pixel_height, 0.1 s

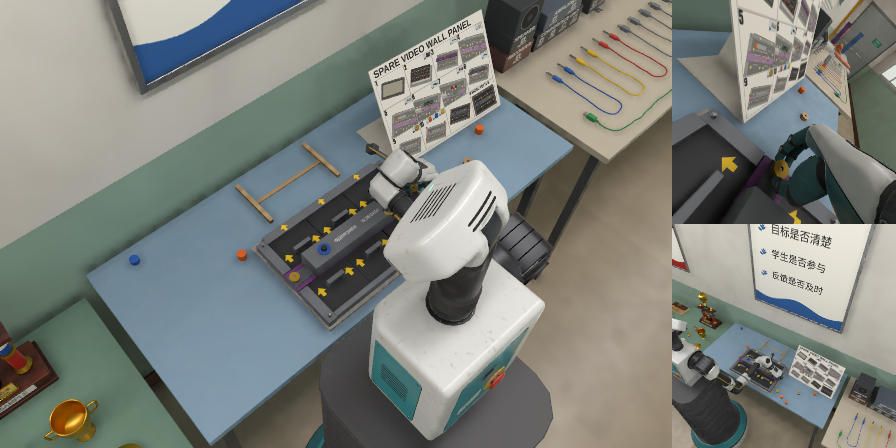R 200 1311 1019, -1 100 0, 66 1 75, 17, tips 14 30 124, 24 63 125, 7 62 124, -10 41 58, -21 40 53. Base. Camera 1367, -1 82 57, 100 1 0

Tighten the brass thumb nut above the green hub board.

R413187056500558499485t504526491i498487495m499488495r499501499l500501498 B500500500
